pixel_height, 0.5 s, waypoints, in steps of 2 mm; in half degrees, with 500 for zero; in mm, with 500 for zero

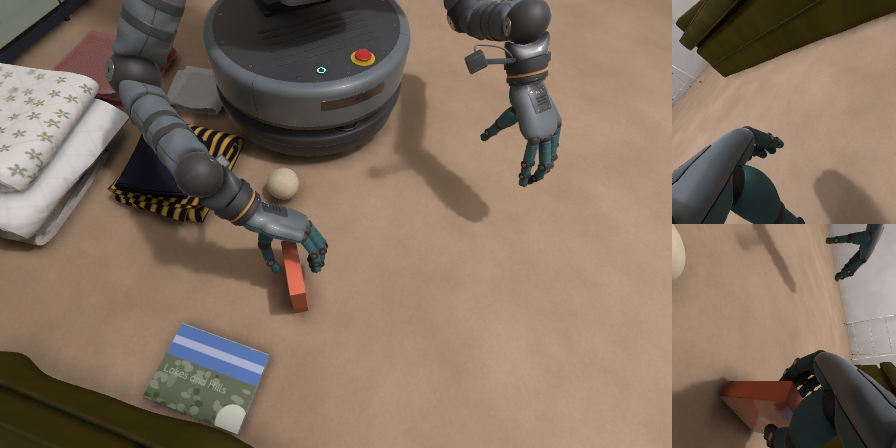R -58 566 240, 11 87 -47, 97 2 26, 48, tips 15 16 124, 21 78 125, 4 79 125, -12 79 122, -28 81 110. L 333 494 427, 0 100 0, -45 0 89, 96, tips 15 12 123, 21 -106 124, 4 -106 125, -13 -107 122, -28 -104 102. Camera 650, 3 87 49, 100 -3 0

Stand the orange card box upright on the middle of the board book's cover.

R293262041499499501490t500505500i500495500m500495500r500495500l500496499 L505156078
